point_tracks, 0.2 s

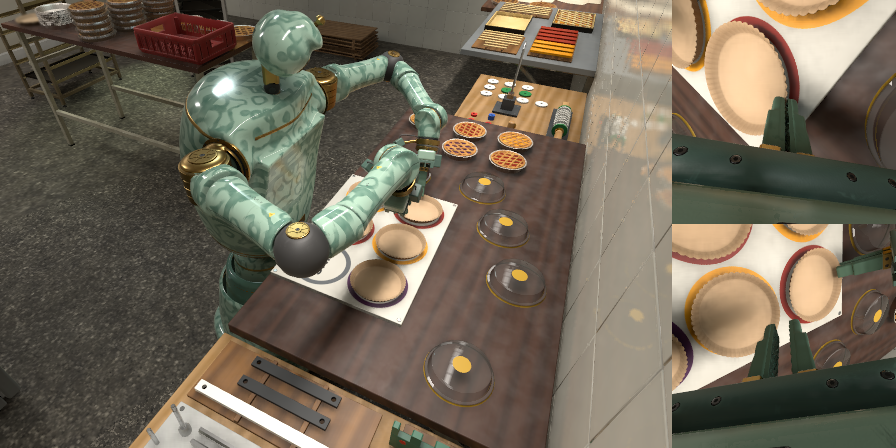R 171 -45 1056, 23 35 91, 37 -90 25, 13. L 248 -94 1257, -11 98 16, 16 -14 98, 2. Base. Camera 790, 0 -75 -66
0: (399.5, 183.5, 0.947)
1: (402.0, 210.6, 1.052)
2: (406.4, 198.7, 1.061)
10: (425.4, 149.9, 1.238)
11: (419.2, 190.8, 1.267)
12: (419.5, 191.3, 1.246)
base: (0.000, 0.000, 0.000)

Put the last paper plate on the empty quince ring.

0: (399.6, 183.5, 0.947)
1: (402.0, 210.6, 1.052)
2: (406.4, 198.7, 1.061)
10: (425.5, 149.8, 1.238)
11: (419.3, 190.7, 1.272)
12: (419.6, 191.3, 1.244)
